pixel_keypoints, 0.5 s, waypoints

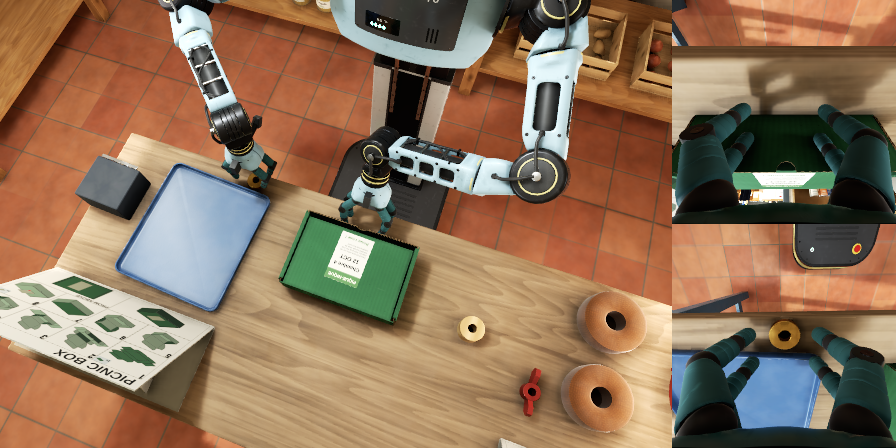R -204 -125 1174, 3 35 94, 94 32 -15, 58, tips 18 -37 131, 19 37 131, -19 37 131, -19 -37 131. L 68 -3 1127, -11 69 72, 94 31 -16, 69, tips 18 43 131, 19 -42 131, -19 -43 131, -19 43 131. Base. Camera 1960, -3 -34 -94

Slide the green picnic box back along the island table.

R406386500t500500500i500500500m500500500r500500500 L524489475536553476497533477i500500500m500500500r500499500 B500500500
